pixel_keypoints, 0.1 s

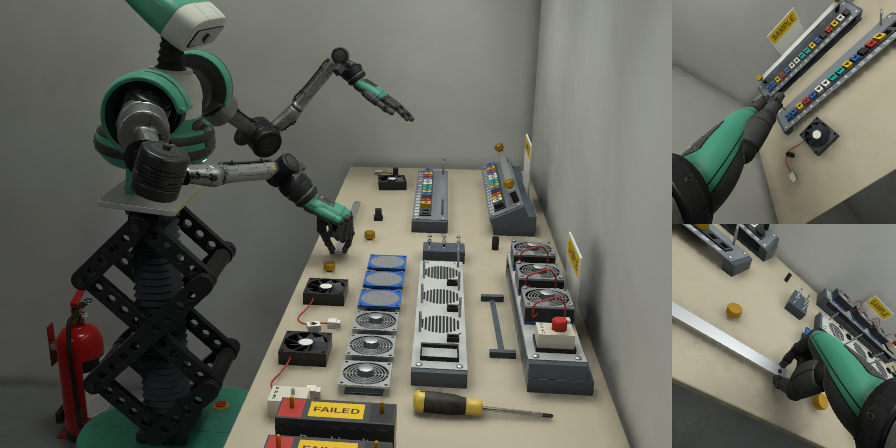R 6 55 1867, 10 94 33, 99 -5 -15, 4, tips 16 33 124, 16 60 125, 7 45 63, -10 43 56, -22 42 51. L 113 -289 2418, 1 95 31, -97 -6 24, 29, tips 55 -104 74, 27 -143 97, 4 -153 102, -17 -145 98, -40 -123 85. Base. Camera 1509, -1 -95 -31

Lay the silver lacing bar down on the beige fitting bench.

R496462501498538501506537501t503526489i505476489m500500500r500499500l500500500 L538289500530350500545351500t500500500i500500500m500500501r500500500l500500500 B500500500
